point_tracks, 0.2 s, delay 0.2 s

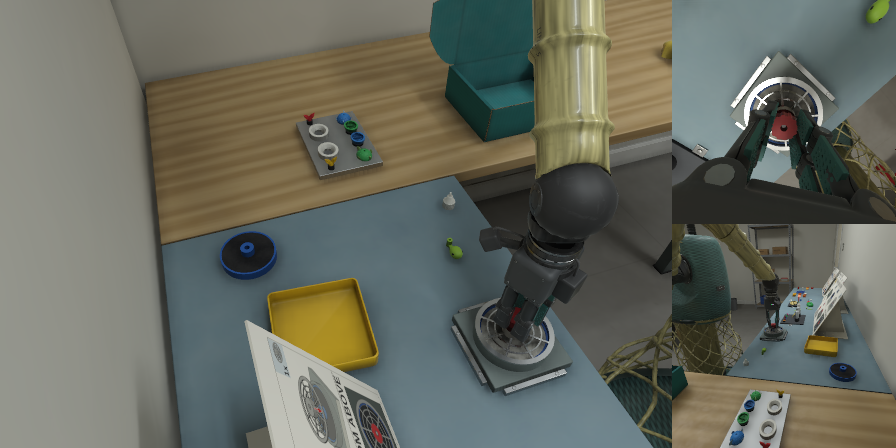R 265 131 720, 2 68 73, 75 -50 44, 27. Camera 696, -3 -69 -73
0: (543.0, 261.6, 0.633)
1: (509.7, 323.6, 0.710)
2: (528.7, 304.7, 0.731)

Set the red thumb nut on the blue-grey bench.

0: (542.8, 262.2, 0.634)
1: (522.2, 325.0, 0.709)
2: (517.5, 303.7, 0.734)
